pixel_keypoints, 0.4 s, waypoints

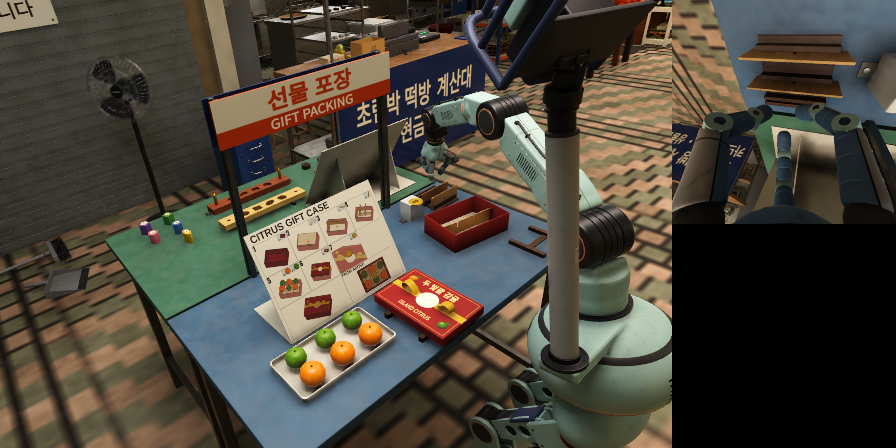R 358 -186 1724, 12 66 74, -97 22 -4, 32, tips 0 -24 146, 20 12 146, -21 12 147. Base. Camera 877, -9 -85 -52

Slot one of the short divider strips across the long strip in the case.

R599411515606444515589450515t500499500i500500500m500500500
